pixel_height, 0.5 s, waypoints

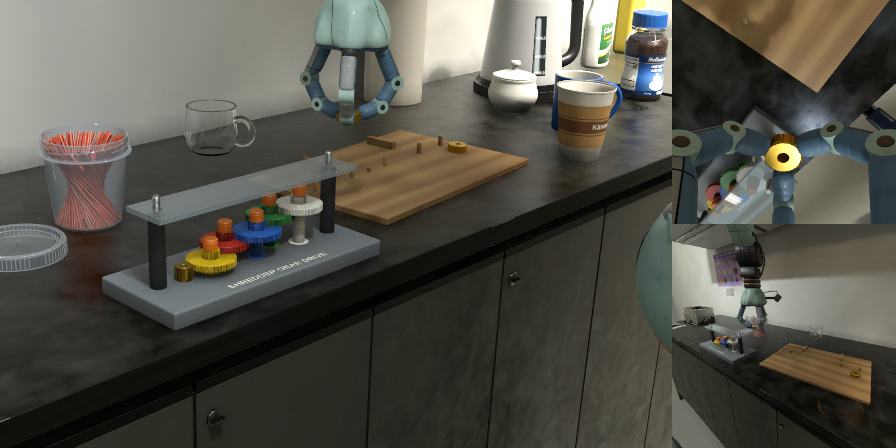R 25 311 1219, 0 100 0, 82 0 -57, 25, tips 0 -21 131, 18 10 132, -18 10 131. Base. Camera 447, 1 34 94, 100 -3 0

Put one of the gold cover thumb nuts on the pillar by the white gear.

R332119152500472501485t500504498i492496495m507495496 B500500500
